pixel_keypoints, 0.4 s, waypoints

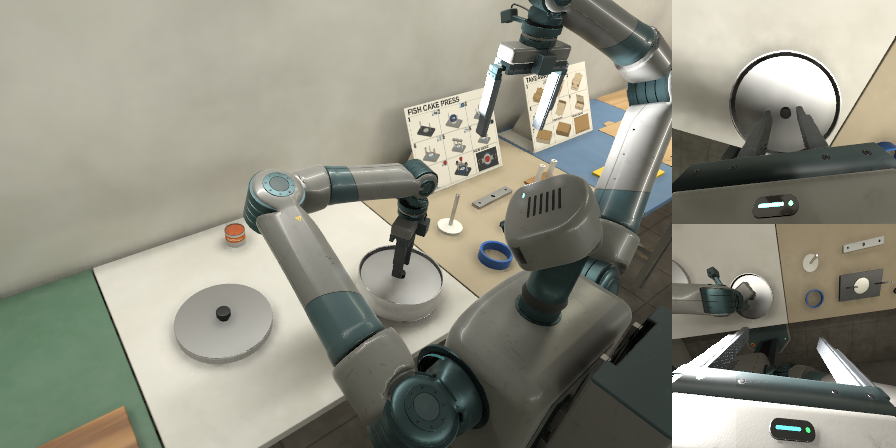R 362 -202 957, -5 79 61, 95 -15 28, 128. L 164 106 1170, -5 79 61, 45 -53 72, 46. Camera 882, 5 -79 -61

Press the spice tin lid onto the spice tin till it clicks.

R690267499642358500702348500 L511511452
